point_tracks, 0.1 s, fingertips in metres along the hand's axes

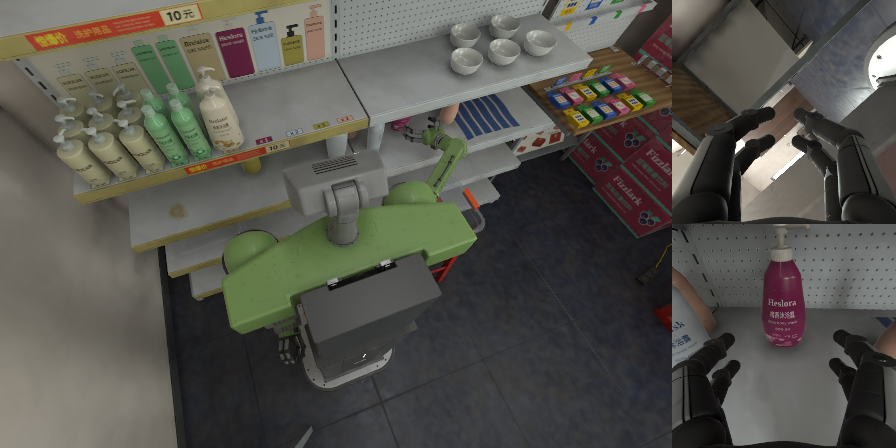R 360 -425 1388, -39 -56 73, 91 -37 20, 110, tips 18 -63 146, 18 63 147, -18 63 146, -18 -63 147. L -172 560 1301, 21 94 -29, 65 9 75, 20, tips 18 18 146, 18 -18 147, -18 -18 147, -18 18 147. Base. Camera 1863, 0 -47 -88
0: (433.8, 136.1, 1.300)
1: (404.1, 131.0, 1.375)
2: (429.4, 121.8, 1.401)
3 thumb: (0.018, -0.063, 0.146)
4 index: (0.018, 0.063, 0.147)
5 middle: (-0.018, 0.063, 0.146)
6 ring: (-0.018, -0.063, 0.147)
10: (288.4, 328.9, 1.335)
11: (296.7, 357.8, 1.316)
12: (289.5, 360.1, 1.286)
13 thumb: (0.018, 0.018, 0.146)
14 index: (0.018, -0.018, 0.147)
15 middle: (-0.018, -0.018, 0.147)
16 ring: (-0.018, 0.018, 0.147)
base: (0.000, 0.000, 0.000)

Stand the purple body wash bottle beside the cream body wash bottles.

0: (431.1, 133.6, 1.309)
1: (401.8, 128.5, 1.383)
2: (427.0, 119.4, 1.409)
10: (288.4, 328.9, 1.335)
11: (296.7, 357.8, 1.316)
12: (289.5, 360.0, 1.286)
14 index: (0.018, -0.017, 0.146)
16 ring: (-0.018, 0.018, 0.146)
